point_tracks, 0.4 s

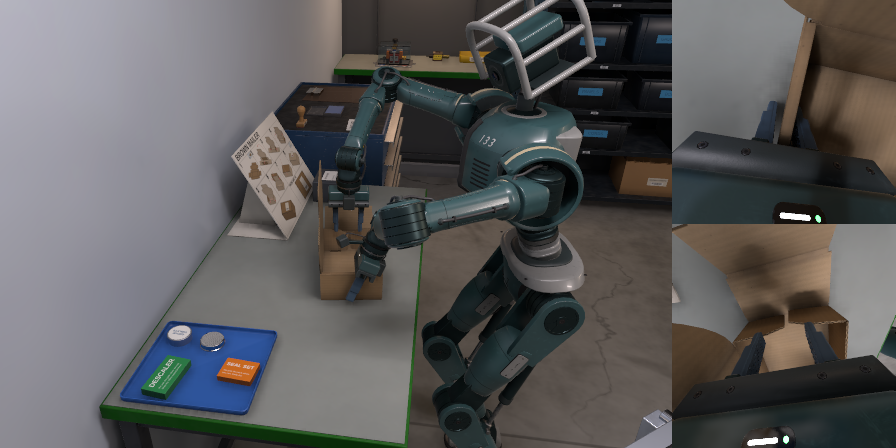R 34 7 1614, -1 86 50, 100 0 1, 56. L 38 175 1438, -40 85 35, 0 -38 92, 21. Base. Camera 863, -1 -88 -48
0: (347.7, 187.7, 1.554)
1: (333.6, 225.5, 1.614)
2: (360.4, 225.5, 1.615)
10: (369.8, 252.9, 1.396)
11: (349.8, 288.5, 1.456)
12: (350.2, 296.4, 1.419)
base: (0.000, 0.000, 0.000)

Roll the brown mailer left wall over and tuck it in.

0: (347.7, 185.0, 1.554)
1: (333.4, 223.4, 1.612)
2: (360.2, 222.8, 1.616)
10: (368.9, 259.8, 1.402)
11: (349.1, 295.4, 1.461)
12: (349.6, 303.2, 1.424)
